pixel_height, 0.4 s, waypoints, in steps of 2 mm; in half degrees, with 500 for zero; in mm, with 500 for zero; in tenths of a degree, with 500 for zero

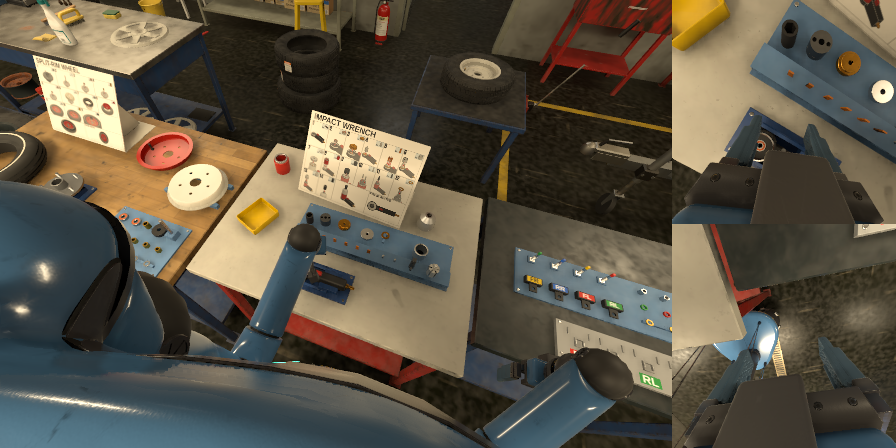R 446 747 53, 0 100 0, 94 0 -34, 94. L -71 773 418, -1 92 38, 100 0 1, 62. Base. Camera 1708, 1 83 55, 100 -1 0

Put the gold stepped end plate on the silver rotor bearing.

R524382480500500500500 L334226460470455494500 B500500500
